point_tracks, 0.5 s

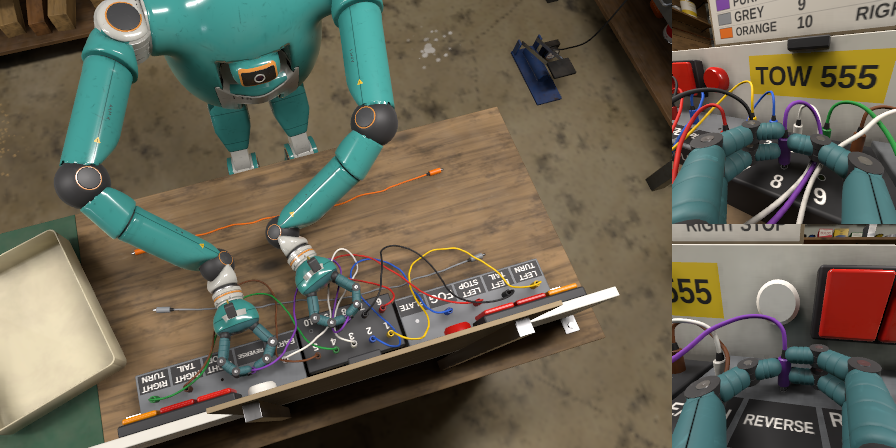R -158 289 1000, 38 86 -32, -92 32 -23, 4, tips 0 -11 128, 12 9 130, -12 11 130. L 26 192 1034, 60 74 -29, -80 57 -18, 4, tips 0 12 130, 12 -8 130, -12 -10 131. Base. Camera 1110, 1 -35 -94
0: (233.6, 315.1, 1.039)
1: (259.4, 369.9, 1.003)
2: (247.6, 374.7, 0.998)
3: (0.000, -0.011, 0.128)
4: (0.012, 0.009, 0.130)
5: (-0.012, 0.011, 0.130)
10: (312.9, 272.5, 1.069)
11: (343.6, 322.3, 1.032)
12: (352.9, 315.2, 1.036)
13: (0.000, 0.012, 0.130)
14: (0.012, -0.008, 0.130)
15: (-0.012, -0.010, 0.131)
base: (0.000, 0.000, 0.000)

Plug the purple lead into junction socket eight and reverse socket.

0: (235.4, 317.0, 1.059)
1: (259.9, 371.1, 1.023)
2: (250.3, 375.1, 1.019)
3: (0.000, 0.007, 0.115)
4: (0.012, -0.005, 0.121)
5: (-0.012, -0.006, 0.120)
10: (313.1, 274.6, 1.087)
11: (344.0, 323.4, 1.053)
12: (351.7, 317.4, 1.057)
13: (0.000, -0.008, 0.115)
14: (0.012, 0.007, 0.120)
15: (-0.012, 0.008, 0.120)
